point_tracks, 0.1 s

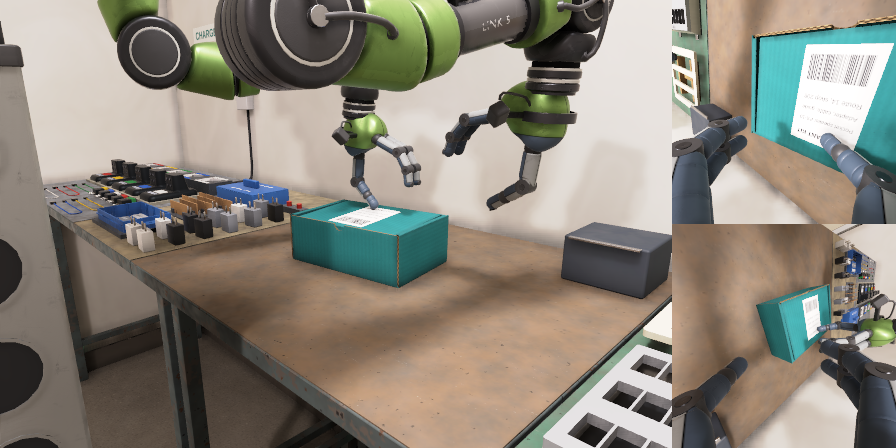R 196 -72 678, -43 55 72, -47 -81 35, 80, tips 0 -49 145, 12 48 147, -12 48 147. L 99 -61 868, 42 90 -12, -63 39 68, 80, tips 0 49 146, 12 -48 147, -12 -48 147. Base. Camera 299, -3 -97 -26
0: (537.1, 110.4, 0.592)
1: (495.5, 200.1, 0.661)
2: (455.2, 144.9, 0.695)
3: (0.000, -0.049, 0.145)
4: (0.012, 0.048, 0.147)
5: (-0.012, 0.048, 0.147)
10: (361.1, 130.6, 0.882)
11: (371.1, 200.5, 0.902)
12: (410.1, 176.5, 0.834)
13: (0.000, 0.049, 0.146)
14: (0.012, -0.048, 0.147)
15: (-0.012, -0.048, 0.147)
base: (0.000, 0.000, 0.000)

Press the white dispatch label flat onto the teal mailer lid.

0: (536.8, 110.3, 0.592)
1: (495.3, 200.0, 0.661)
2: (454.9, 144.7, 0.695)
3: (0.000, -0.049, 0.146)
10: (354.5, 124.5, 0.890)
11: (364.4, 194.0, 0.910)
12: (402.8, 169.6, 0.842)
13: (0.000, 0.049, 0.145)
